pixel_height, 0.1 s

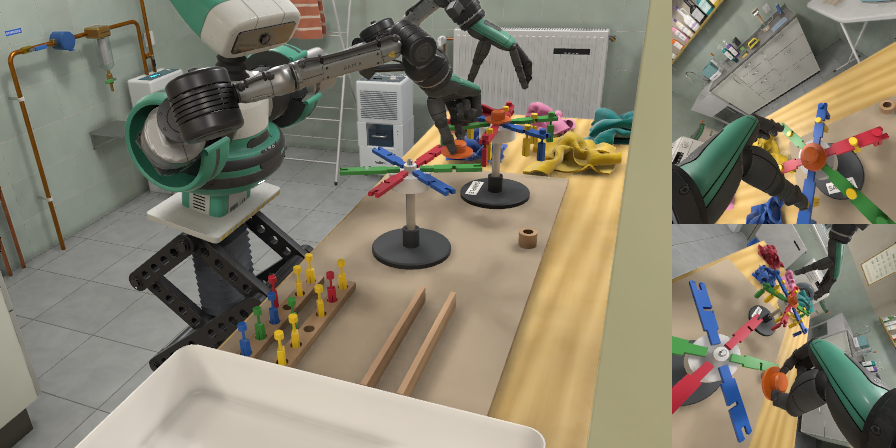R 187 392 1095, 22 97 -11, 51 -1 86, 15, tips 15 25 124, 16 66 125, 6 45 63, -10 42 56, -22 41 51. L 324 374 1402, 0 100 -1, -97 0 25, 96, tips 15 12 123, 21 -106 124, 4 -106 125, -13 -107 122, -28 -104 102. Base. Camera 640, -3 44 90, 100 7 0

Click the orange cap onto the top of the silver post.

R429130263500509501485t501508499i501492498m500500500r499500501l501499500 L496082266500500500500 B500500500
